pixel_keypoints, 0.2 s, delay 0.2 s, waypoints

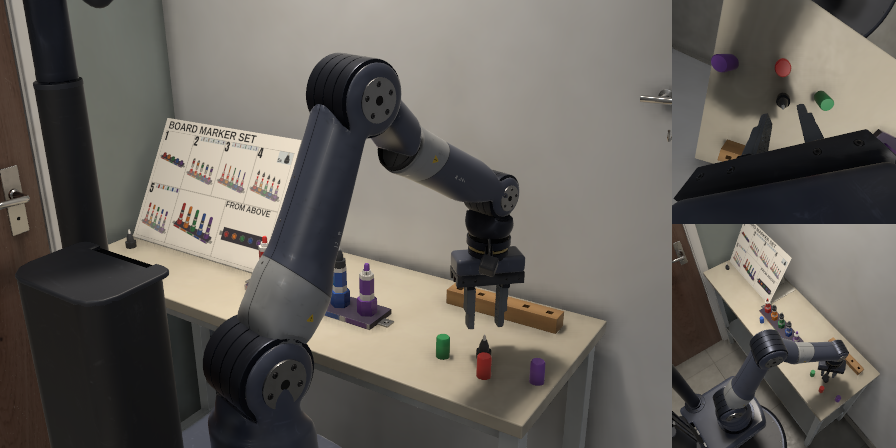R 248 159 1271, 3 93 37, -99 7 -10, 39. Base. Camera 693, -3 -93 -37

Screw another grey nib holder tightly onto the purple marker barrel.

R650572510663666509629670510 B500500500
